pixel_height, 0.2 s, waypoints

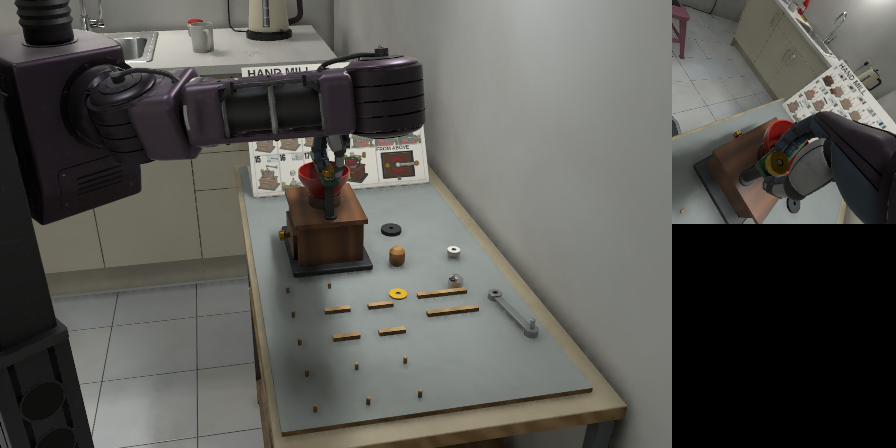R -11 447 1066, 0 100 -1, -50 1 86, 33, tips 13 16 105, 20 61 105, 6 62 105, -9 33 55, -18 33 50. Base. Camera 656, 0 46 89, 100 0 0

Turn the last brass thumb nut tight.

R328168209501440501491t500506500i500494500m500495500r500500499l501500500 B500500500
